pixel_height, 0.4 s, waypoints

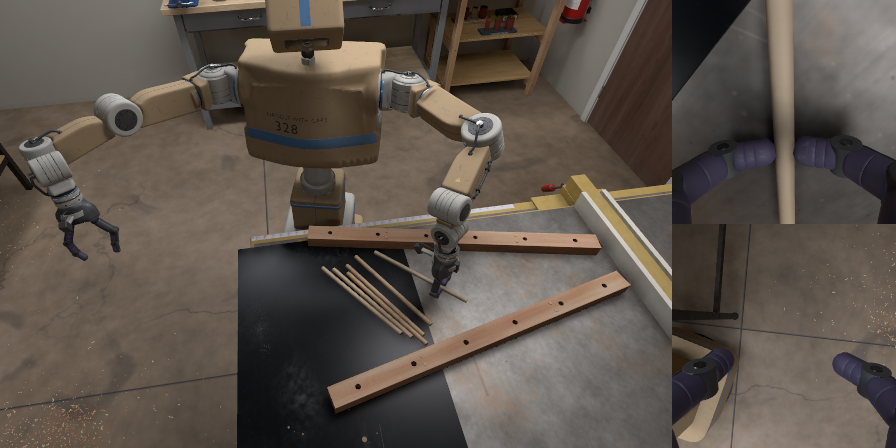R -621 842 661, 14 96 -26, -97 9 -21, 65, tips 0 -41 146, 0 41 147. L 268 988 631, 7 100 -5, 57 0 82, 9, tips 0 14 130, 0 -12 131. Base. Camera 987, -1 75 66, 100 2 0

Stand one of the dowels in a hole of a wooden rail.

R098251145500500500501t500500500i500500500 L440288001500500500491t500482486i500527479 B500500500
